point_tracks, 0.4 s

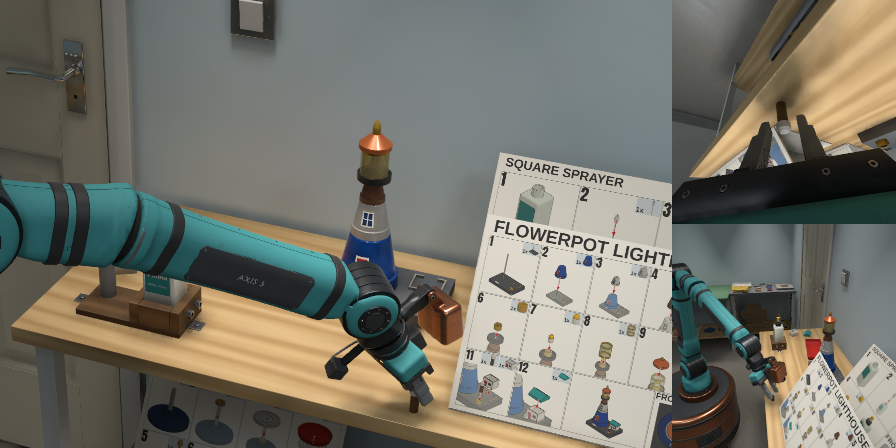R 120 247 1678, 37 64 67, -55 -43 72, 34. Camera 1069, 5 -87 -49
0: (388.0, 342.0, 1.597)
1: (425.8, 397.7, 1.659)
2: (404.4, 378.3, 1.697)

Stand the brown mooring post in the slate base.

0: (387.3, 342.5, 1.598)
1: (418.8, 391.5, 1.671)
2: (410.8, 384.3, 1.686)
